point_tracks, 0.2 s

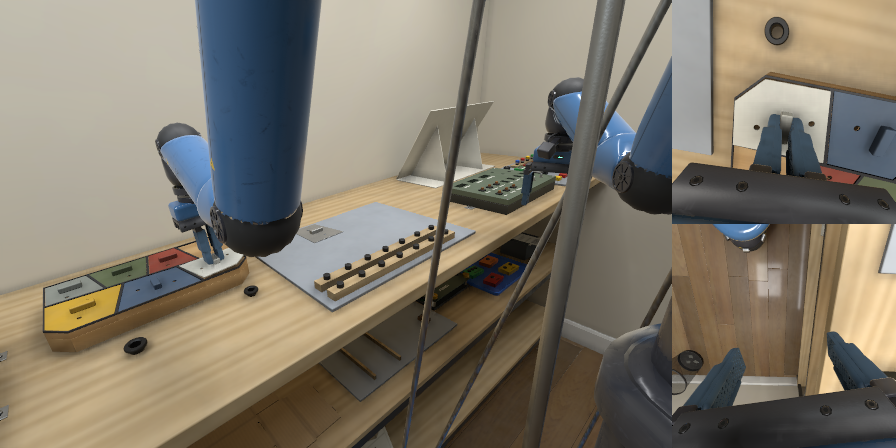R 488 -49 769, 6 92 38, -78 -19 60, 94. L -250 63 690, 13 92 37, -77 33 -55, 12. Base. Camera 364, -6 -92 -38
0: (560.4, 148.0, 0.724)
1: (580.9, 205.3, 0.735)
2: (522.5, 197.7, 0.803)
10: (195.6, 198.1, 0.645)
11: (204.3, 257.0, 0.681)
12: (219.7, 251.0, 0.699)
base: (0.000, 0.000, 0.000)

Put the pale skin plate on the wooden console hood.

0: (560.3, 148.0, 0.724)
1: (580.9, 205.3, 0.735)
2: (522.5, 197.7, 0.803)
10: (197.8, 199.1, 0.645)
11: (207.2, 256.8, 0.685)
12: (216.8, 253.3, 0.696)
